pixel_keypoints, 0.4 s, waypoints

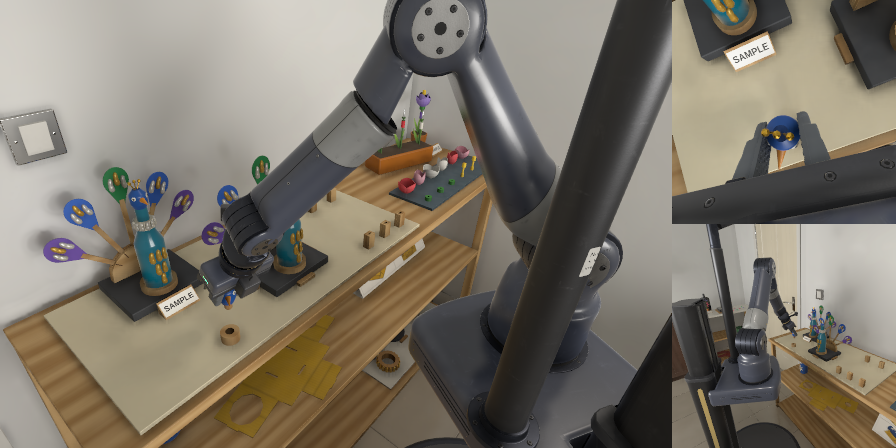R -196 124 762, -36 55 75, 72 -35 60, 30. Base. Camera 625, 2 -85 -52

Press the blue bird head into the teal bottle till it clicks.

R435419530406492516420479514 B500500500
